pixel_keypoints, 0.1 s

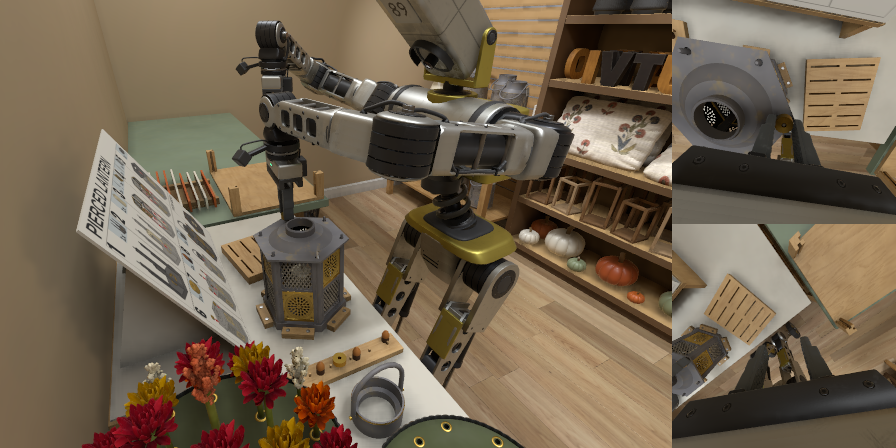R -157 -272 977, 0 88 48, -1 -48 88, 45. L -105 -28 775, 0 88 48, -37 -45 81, 24. Base. Camera 546, 0 -88 -48

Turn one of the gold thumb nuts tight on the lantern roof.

L446398501449474496451484504
